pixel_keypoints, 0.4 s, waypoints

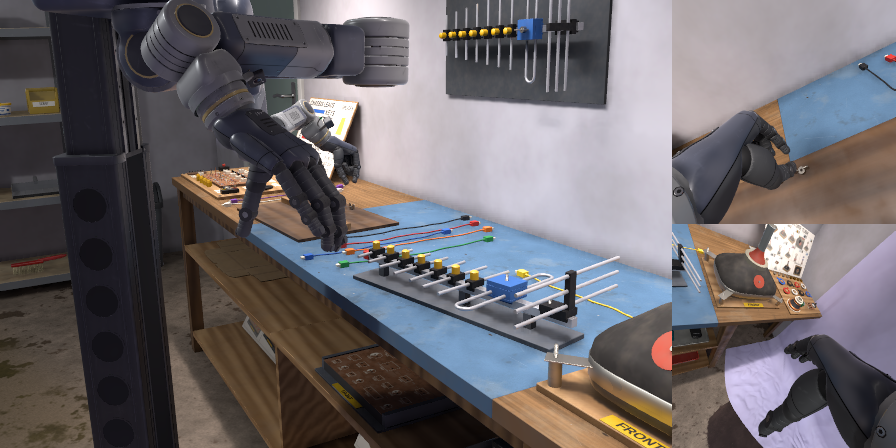R -51 8 740, 3 97 25, 91 8 -41, 96, tips 15 -12 123, 21 106 124, 4 106 125, -13 107 122, -28 104 102. L 41 -129 1947, 19 98 12, -84 22 -49, 5, tips 15 -32 124, 16 -60 125, 6 -44 74, -10 -40 66, -22 -39 60. Base. Camera 452, -4 -97 -24

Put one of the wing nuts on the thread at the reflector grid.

R447346500 L504393513510453515514452513t500499500i500500500m500500500r500500500l500500499 B500500500
